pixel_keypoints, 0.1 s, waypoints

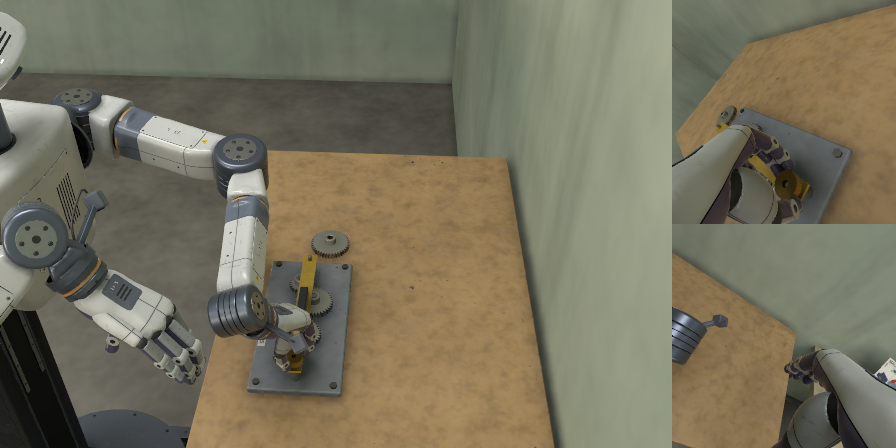R -233 166 973, 1 77 64, 97 14 -19, 96, tips 15 -12 123, 21 106 124, 4 106 125, -13 107 122, -28 104 102. L -73 234 1331, 2 77 63, -58 52 -62, 28, tips 14 -25 125, 24 -68 125, 6 -69 126, -10 -40 66, -21 -39 59. Camera 1105, -1 -77 -64

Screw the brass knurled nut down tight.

R303591500279679500362702500 L454625500450700507465690494t502484495i499507498m500508497r500500496l501499496
